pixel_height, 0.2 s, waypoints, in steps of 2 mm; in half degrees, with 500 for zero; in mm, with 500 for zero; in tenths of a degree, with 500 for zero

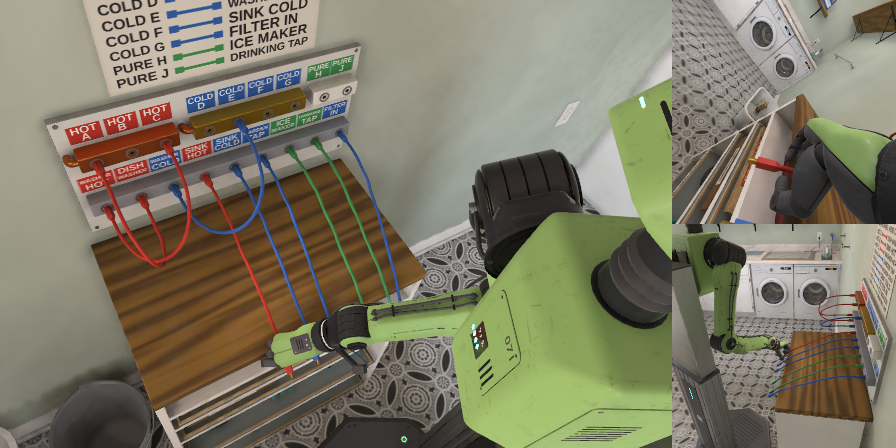R 23 1068 426, -21 93 31, -92 -8 -39, 12, tips 18 28 107, 18 66 108, 6 44 74, -10 40 66. Base. Camera 1904, 10 80 59, 99 -13 0

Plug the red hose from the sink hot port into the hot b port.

R281354417500500500499t500500500i500500500m500500500r500500499 B500500500
